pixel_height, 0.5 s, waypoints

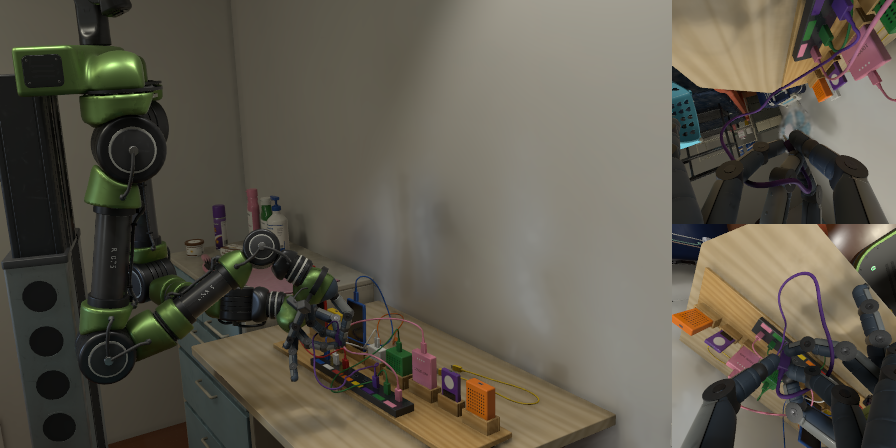R -28 551 1380, 32 94 10, -93 29 24, 51, tips 0 -13 146, 12 104 128, -12 8 142. L -33 576 1388, 69 45 -57, 72 -42 55, 50, tips 0 14 145, 12 -103 128, -12 -4 144. Base. Camera 748, -1 23 97, 100 5 0

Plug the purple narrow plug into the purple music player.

R335335196500500500485t500522489i500500500m500477486 L333345172500500500519t500508499i500500500m500481502 B500500500
